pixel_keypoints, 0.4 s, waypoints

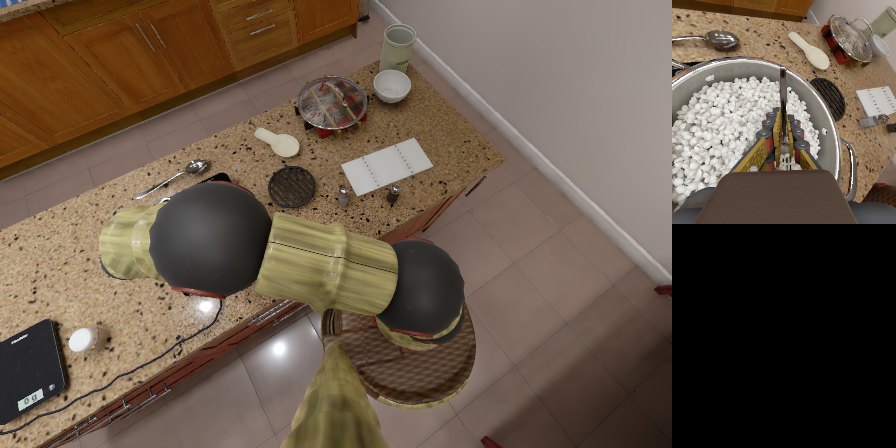R -355 -29 784, 23 -36 90, 91 -25 -34, 7. Base. Camera 852, 1 -36 -93

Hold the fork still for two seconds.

R348507500375485498380483502 B500500500
